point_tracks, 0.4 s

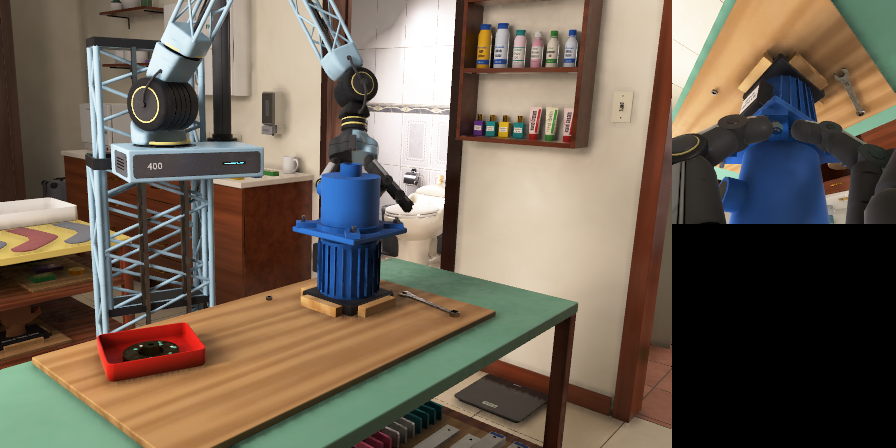R 35 -34 1369, -4 99 -14, 100 3 -6, 17, tips 0 -23 160, 30 124 157, 0 17 160, -30 123 159. Base. Camera 1240, 2 -98 -21
0: (352.4, 155.1, 1.386)
1: (342.3, 207.5, 1.370)
2: (359.0, 207.9, 1.368)
3: (0.000, -0.023, 0.160)
4: (0.030, 0.124, 0.157)
5: (0.000, 0.017, 0.160)
6: (-0.030, 0.123, 0.159)
base: (0.000, 0.000, 0.000)

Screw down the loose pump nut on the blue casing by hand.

0: (343.8, 155.6, 1.373)
1: (334.7, 208.5, 1.357)
2: (349.2, 208.9, 1.355)
3: (0.000, -0.018, 0.158)
4: (0.030, 0.124, 0.158)
6: (-0.030, 0.125, 0.157)
base: (0.000, 0.000, 0.001)
